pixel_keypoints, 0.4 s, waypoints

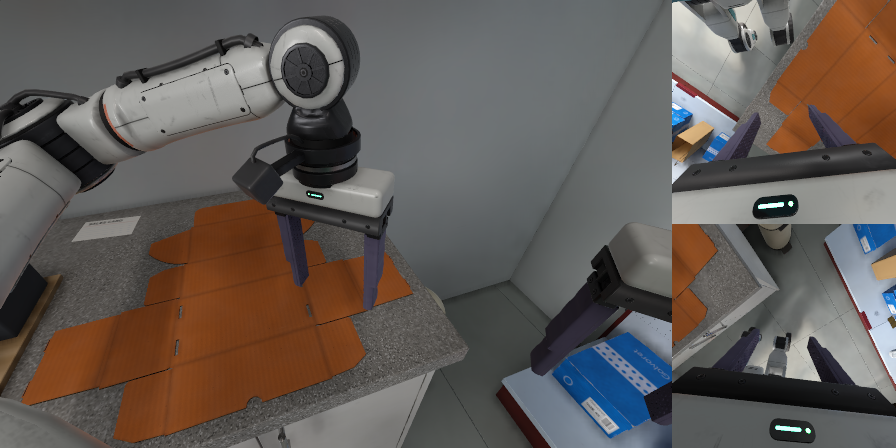R 260 156 285, -5 78 63, 91 30 -30, 90. L -3 81 382, 5 80 59, -91 -22 36, 90. Base. Head 25 38. Camera 445, 0 -79 -62

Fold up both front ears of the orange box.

R857626498698697499828773499 L490477498 B500500611
